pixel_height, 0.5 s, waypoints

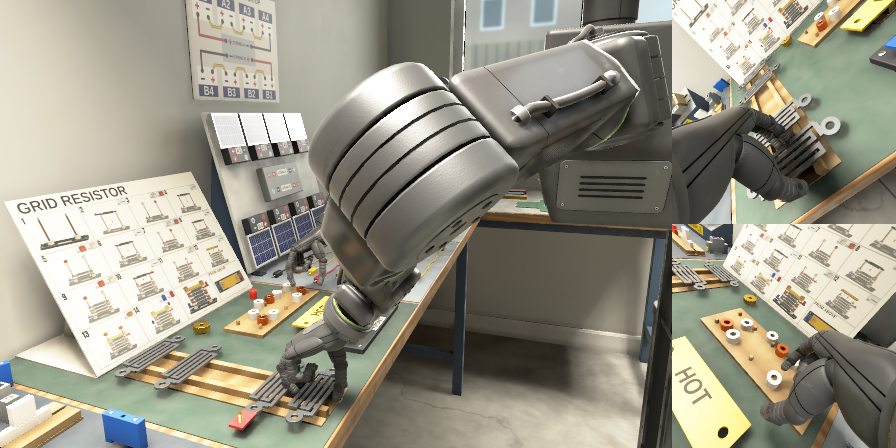R -69 330 949, 0 94 -35, -100 1 3, 29, tips 13 11 104, 13 67 105, 6 37 62, -9 33 55, -18 33 49. L -34 357 585, 0 100 0, 92 0 -39, 47, tips 13 -9 105, 20 -69 106, 5 -69 105, -8 -34 56, -17 -33 50. Base. Camera 378, 0 22 98, 100 2 0

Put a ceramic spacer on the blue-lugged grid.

R296278051501498502499t500500500i500500500m500500500r500500500l500500500 L316388022500500500501t500500500i500500500m500500500r499500500l500500500 B500500500
